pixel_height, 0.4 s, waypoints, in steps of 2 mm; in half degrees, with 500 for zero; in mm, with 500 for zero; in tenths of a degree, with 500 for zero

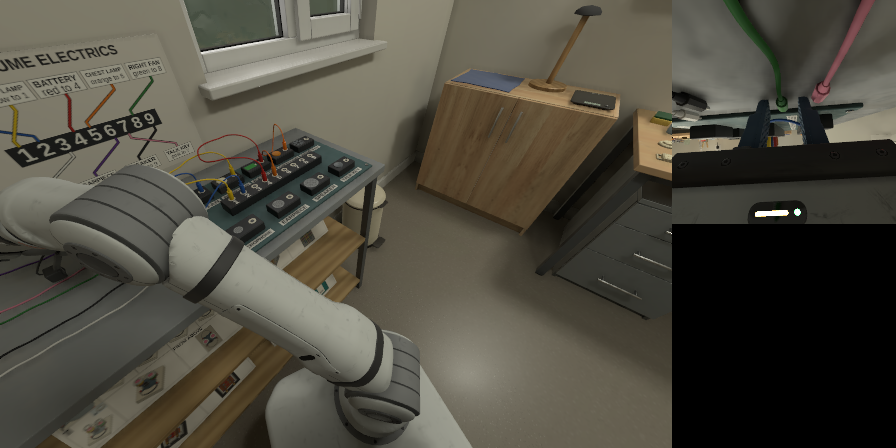R -430 429 381, 50 64 58, -76 0 65, 29. Base. Camera 1245, 0 71 70, 100 0 0

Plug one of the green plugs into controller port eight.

R153235407500500500471 B500500500
